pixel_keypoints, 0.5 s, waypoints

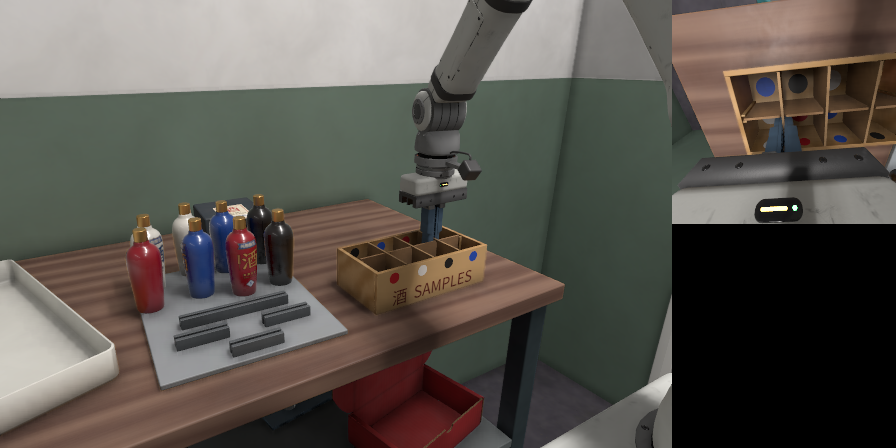R 166 29 820, 1 94 33, -87 17 -46, 2. Base. Camera 363, 0 -94 -33

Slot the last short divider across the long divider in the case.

R596426503601522507583528496 B500500500
